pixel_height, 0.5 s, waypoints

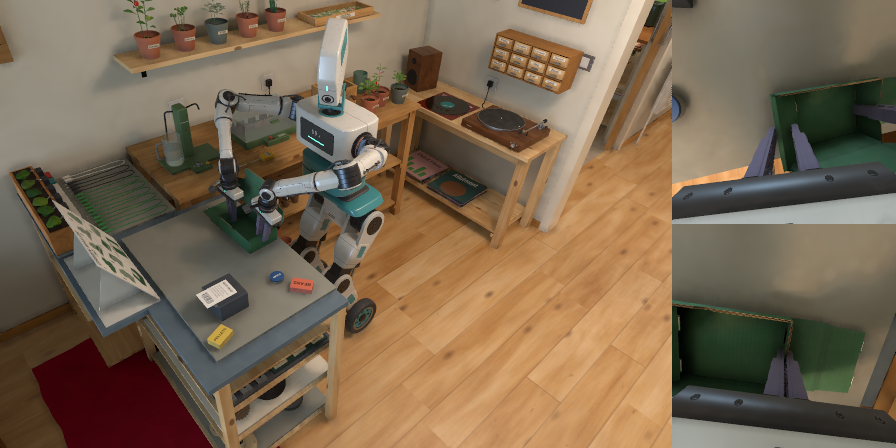R -377 1278 1575, -1 100 0, -69 -1 72, 2. L -234 1238 1427, -17 97 17, -67 -24 70, 28. Base. Camera 1307, 3 63 77, 100 -5 0

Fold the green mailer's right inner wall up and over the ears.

R232217029500501500498 L262239047475500475472 B500500500
